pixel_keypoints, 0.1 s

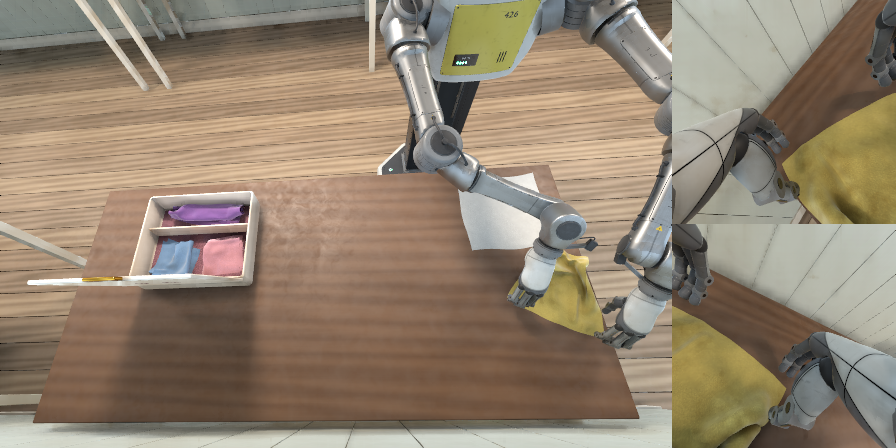R 525 182 928, 9 43 90, -42 84 -36, 53, tips 13 16 134, 25 85 135, 7 85 135, -11 86 132. L 704 259 873, 9 43 90, 41 -84 36, 53, tips 13 -16 134, 24 -86 135, 6 -86 135, -11 -86 132. Base. Camera 999, -9 -44 -89

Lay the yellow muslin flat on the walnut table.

R706577501688578501683614501t500500500i500500500m500500500r500500500 L797633502767625504762668500t500500500i500500500m500500500r500500500 B500500500
